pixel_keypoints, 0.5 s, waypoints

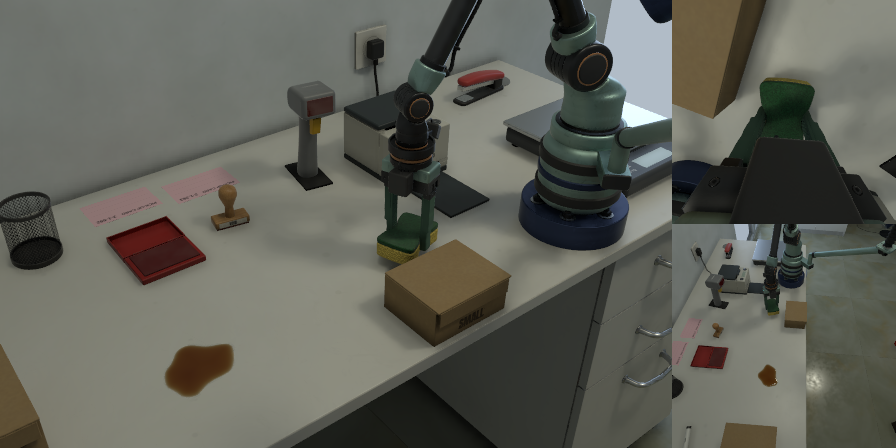R 115 20 1202, 2 83 56, -84 -29 46, 49. Camera 721, -1 -83 -55

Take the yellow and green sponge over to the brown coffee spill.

R509432457525546455497520463
